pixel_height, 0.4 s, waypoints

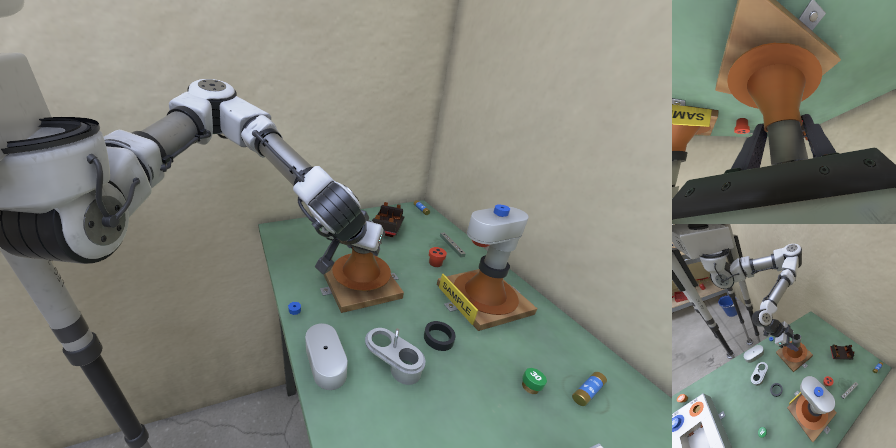R 67 407 590, 29 74 60, -90 -1 44, 50. Base. Camera 519, 1 51 86, 100 -2 0

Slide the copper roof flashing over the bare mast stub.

R362254087500500500490 B500500500
